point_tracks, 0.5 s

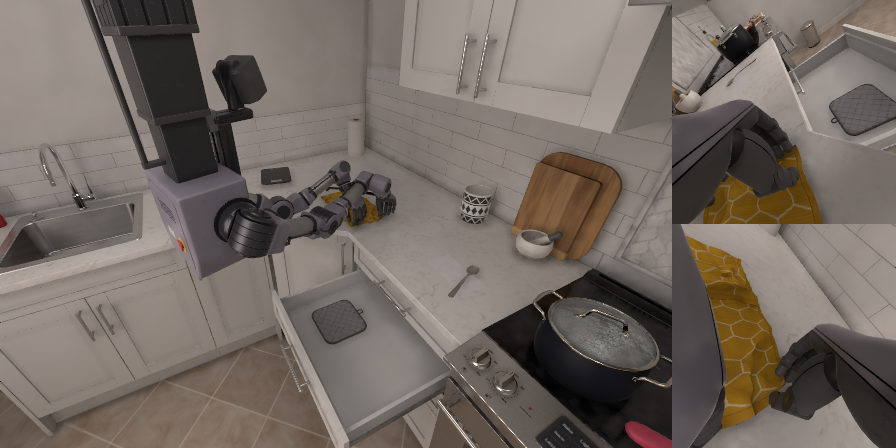R 207 -45 1448, 3 84 54, 37 -51 78, 21, tips 15 29 125, 22 65 126, 5 65 125, -12 65 122, -32 66 110. L 71 -12 1403, 3 85 53, -58 -42 70, 20, tips 15 -29 124, 22 -64 125, 5 -64 125, -12 -65 122, -32 -66 110. Base. Camera 1052, -3 -84 -53
0: (381.9, 189.3, 1.384)
1: (379.5, 215.3, 1.432)
2: (381.8, 211.0, 1.464)
3: (0.015, 0.029, 0.125)
4: (0.022, 0.065, 0.126)
5: (0.005, 0.065, 0.125)
6: (-0.012, 0.065, 0.122)
7: (-0.032, 0.066, 0.110)
10: (351.2, 196.0, 1.339)
11: (348.4, 218.4, 1.417)
12: (354.0, 222.2, 1.389)
13: (0.015, -0.029, 0.124)
14: (0.022, -0.064, 0.125)
15: (0.005, -0.064, 0.125)
16: (-0.012, -0.065, 0.122)
17: (-0.032, -0.066, 0.110)
base: (0.000, 0.000, 0.000)

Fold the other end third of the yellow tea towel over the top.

0: (381.1, 190.8, 1.389)
1: (378.5, 216.6, 1.437)
2: (380.9, 212.3, 1.469)
5: (0.005, 0.064, 0.125)
6: (-0.013, 0.065, 0.122)
7: (-0.033, 0.066, 0.110)
10: (351.2, 197.8, 1.343)
11: (348.2, 219.9, 1.422)
12: (353.9, 223.8, 1.394)
16: (-0.013, -0.066, 0.122)
17: (-0.032, -0.067, 0.110)
